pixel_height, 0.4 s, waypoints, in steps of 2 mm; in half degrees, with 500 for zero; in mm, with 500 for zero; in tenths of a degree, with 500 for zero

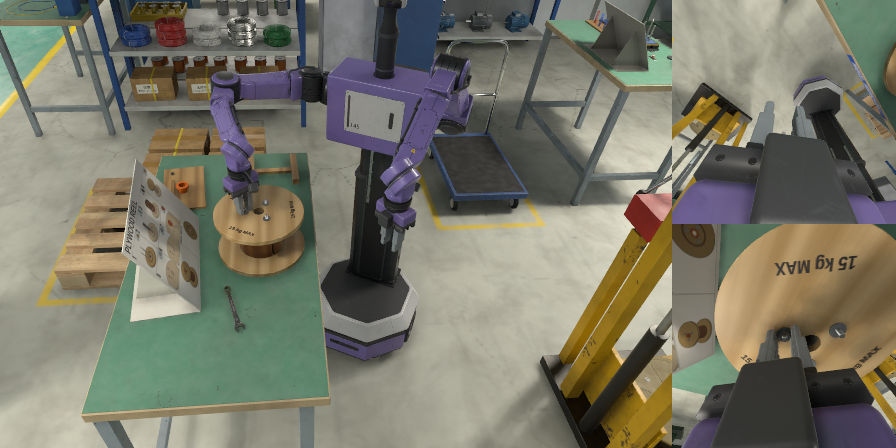R -250 954 1161, 0 100 0, 72 0 69, 21. L 174 867 931, 0 100 0, -66 0 75, 28. Base. Camera 1981, 2 66 75, 100 -3 0

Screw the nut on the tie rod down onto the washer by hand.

R243207513500500500479 L390241557 B500500500
